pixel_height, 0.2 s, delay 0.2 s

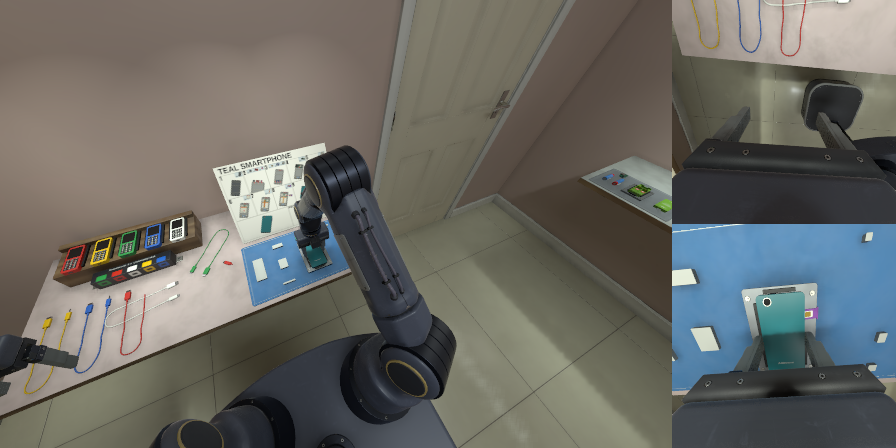R -82 710 468, 0 100 0, 91 0 41, 59. L -569 510 55, 0 100 0, 91 0 41, 96. Base. Head -24 50. Camera 736, 0 76 64, 100 0 0

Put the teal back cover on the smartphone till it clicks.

R313250026500500500515 L035374225 B500500500
